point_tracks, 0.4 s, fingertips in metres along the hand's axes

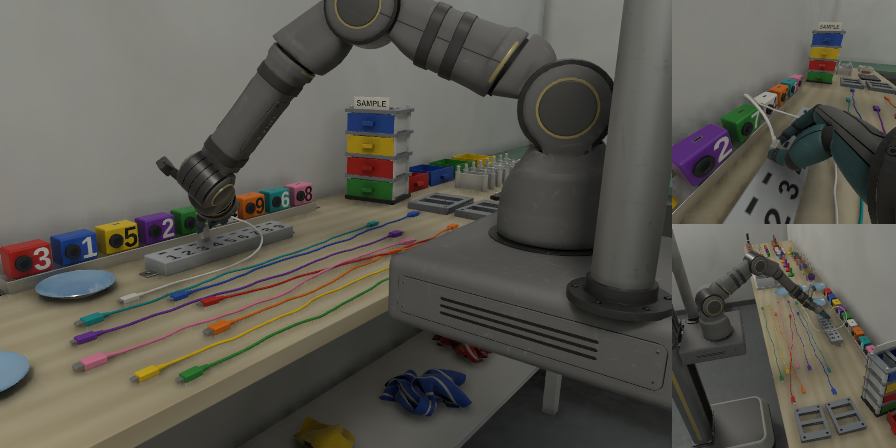R -226 5 1024, -53 57 62, 59 -29 76, 3, tips 14 29 104, 14 51 105, 5 38 53. Base. Camera 326, 0 -96 -26
0: (234.0, 183.2, 0.949)
1: (199.8, 227.8, 1.016)
2: (209.7, 224.0, 1.033)
3 thumb: (0.014, 0.029, 0.104)
4 index: (0.014, 0.051, 0.105)
5 middle: (0.005, 0.038, 0.053)
base: (0.000, 0.000, 0.000)

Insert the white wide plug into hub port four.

0: (237.2, 187.5, 0.947)
1: (203.9, 232.1, 1.014)
2: (212.4, 228.4, 1.030)
3 thumb: (0.015, 0.053, 0.094)
4 index: (0.017, 0.029, 0.095)
